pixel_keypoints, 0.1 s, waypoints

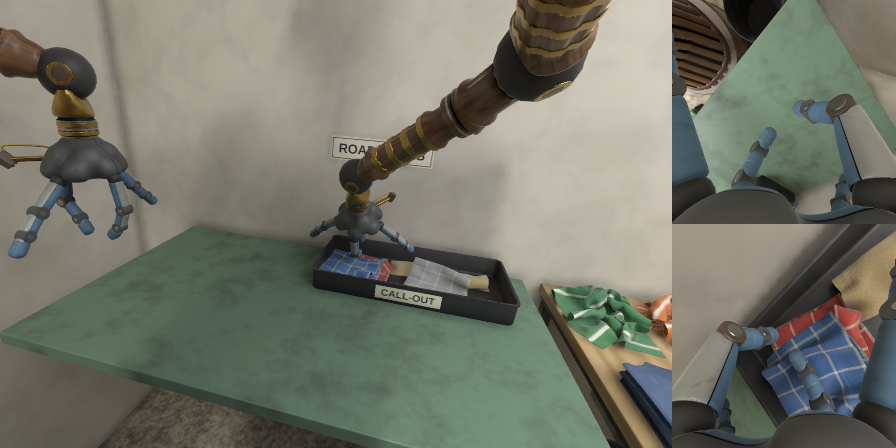R 73 61 1003, 9 61 79, -25 78 -58, 28, tips 0 -24 179, 146 0 157, 0 24 178, -145 0 158. L -472 9 669, -6 93 36, -97 -13 19, 40, tips 0 30 179, 146 0 158, 0 -29 179, -146 0 157. Base. Camera 485, 6 -93 -36

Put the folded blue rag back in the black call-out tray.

R523482488526508493521534482t500490500i500500500m500510500r500500500 L252417500254502499276508501t500499500i500500500m500501500r500500500 B500499500
